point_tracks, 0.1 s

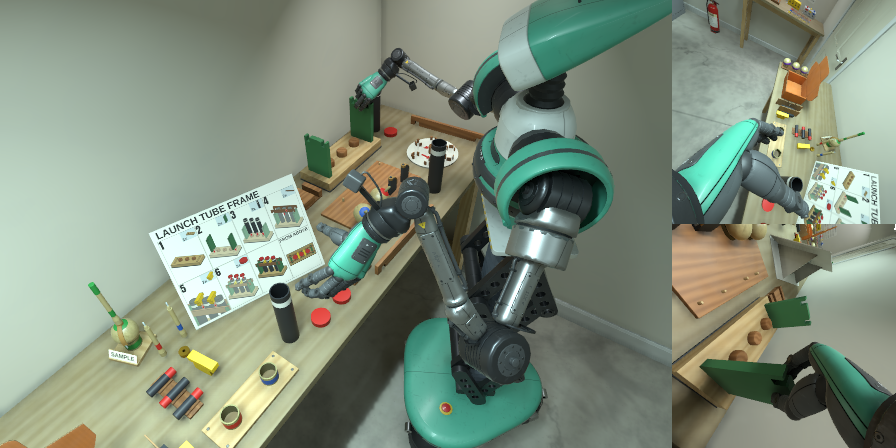R 97 -451 1696, -42 34 84, -59 60 -54, 14, tips 16 29 124, 24 58 125, 6 58 125, -10 43 55, -22 42 51. L -42 60 808, -64 6 77, 28 -91 30, 96, tips 15 12 123, 21 -106 124, 4 -106 125, -13 -107 122, -28 -104 102. Base. Camera 1057, -6 -71 -70
0: (376.1, 85.7, 1.595)
1: (362.8, 102.7, 1.705)
2: (357.9, 106.6, 1.687)
3: (0.016, 0.029, 0.124)
4: (0.024, 0.058, 0.125)
5: (0.006, 0.058, 0.125)
6: (-0.010, 0.043, 0.055)
7: (-0.022, 0.042, 0.051)
10: (356.1, 255.4, 0.716)
11: (320.9, 226.8, 0.826)
12: (302.2, 286.4, 0.791)
13: (0.015, 0.012, 0.123)
14: (0.021, -0.106, 0.124)
15: (0.004, -0.106, 0.125)
16: (-0.013, -0.107, 0.122)
17: (-0.028, -0.104, 0.102)
base: (0.000, 0.000, 0.000)

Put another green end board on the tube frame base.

0: (376.1, 86.4, 1.597)
1: (361.9, 104.1, 1.703)
2: (358.9, 106.5, 1.692)
3: (0.017, 0.042, 0.121)
4: (0.022, 0.051, 0.123)
5: (0.006, 0.053, 0.123)
10: (356.2, 255.6, 0.716)
11: (320.9, 226.9, 0.826)
12: (302.3, 286.6, 0.791)
